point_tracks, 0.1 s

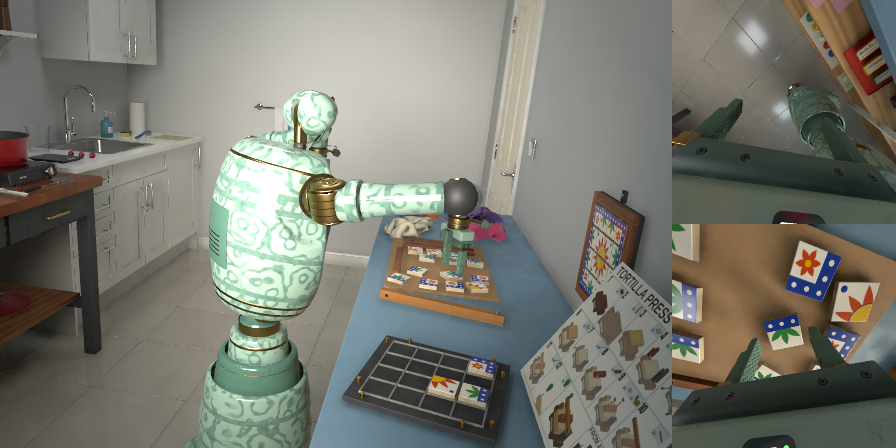R 350 125 1611, -7 96 27, 35 27 -89, 66. L -72 -127 1972, -7 96 27, 44 27 -86, 110. Base. Camera 569, 7 -96 -26
0: (456.8, 226.2, 1.579)
1: (444.0, 259.8, 1.650)
2: (459.7, 269.6, 1.573)
10: (317.2, 155.9, 1.940)
11: (322.8, 192.2, 1.917)
12: (308.3, 184.7, 2.028)
base: (0.000, 0.000, 0.000)

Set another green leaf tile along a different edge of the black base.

0: (456.2, 230.8, 1.582)
1: (443.4, 264.1, 1.653)
2: (459.0, 274.1, 1.576)
10: (317.2, 155.9, 1.940)
11: (322.8, 192.2, 1.916)
12: (308.3, 184.7, 2.028)
